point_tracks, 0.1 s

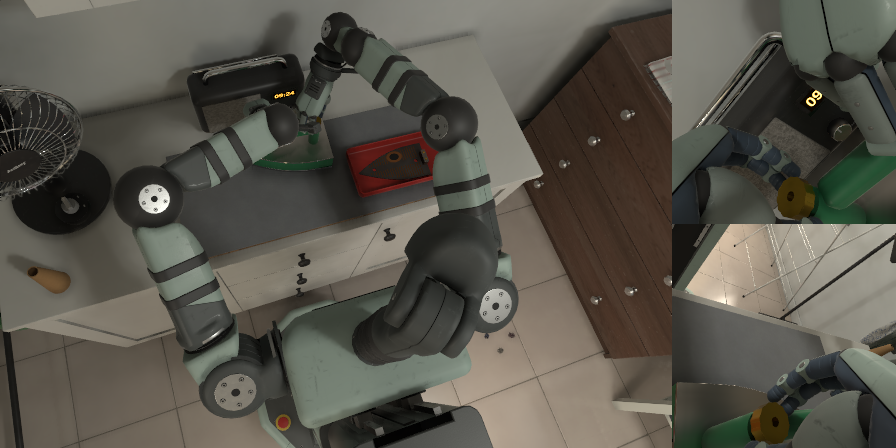R -47 -225 997, -9 31 95, -51 80 -31, 31, tips 13 17 104, 20 61 105, 5 61 105, -8 34 55. L -152 -203 980, -9 32 94, 38 89 -26, 31, tips 13 -18 105, 20 -61 106, 5 -61 105, -8 -34 55. Base. Camera 1016, 10 -32 -94
0: (316.2, 88.2, 0.884)
1: (319.7, 112.1, 1.005)
2: (307.5, 129.1, 0.989)
3: (0.013, 0.017, 0.104)
4: (0.020, 0.061, 0.105)
5: (0.005, 0.061, 0.105)
6: (-0.008, 0.034, 0.055)
10: (260.9, 96.8, 0.867)
11: (268.4, 138.9, 0.973)
12: (260.5, 119.2, 0.987)
13: (0.013, -0.018, 0.105)
14: (0.020, -0.061, 0.106)
15: (0.005, -0.061, 0.105)
16: (-0.008, -0.034, 0.055)
base: (0.000, 0.000, 0.000)

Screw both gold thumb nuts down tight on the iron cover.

0: (316.2, 88.2, 0.885)
1: (318.8, 113.6, 1.005)
2: (308.5, 127.7, 0.992)
3: (0.013, 0.022, 0.104)
4: (0.020, 0.056, 0.105)
5: (0.005, 0.057, 0.105)
10: (261.0, 96.8, 0.867)
11: (267.8, 137.2, 0.975)
12: (261.3, 121.1, 0.985)
13: (0.013, -0.023, 0.105)
14: (0.020, -0.055, 0.106)
15: (0.005, -0.056, 0.105)
16: (-0.008, -0.034, 0.056)
